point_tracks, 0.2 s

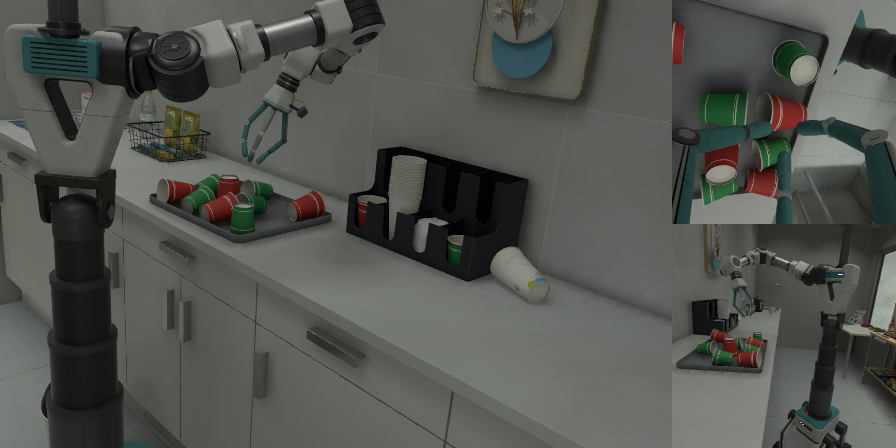R -226 -181 1753, -46 87 18, -78 -29 -56, 30, tips 0 -21 199, 18 11 200, -18 11 199. Base. Camera 1486, 8 -95 -31
0: (270.7, 115.6, 1.731)
1: (259.0, 159.0, 1.767)
2: (243.2, 152.6, 1.740)
3: (0.000, -0.021, 0.199)
4: (0.018, 0.011, 0.200)
5: (-0.018, 0.011, 0.199)
base: (0.000, 0.000, 0.000)

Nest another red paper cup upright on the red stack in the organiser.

0: (259.8, 134.5, 1.762)
1: (243.2, 174.7, 1.798)
2: (230.2, 168.9, 1.760)
4: (0.019, 0.011, 0.200)
5: (-0.019, 0.011, 0.199)
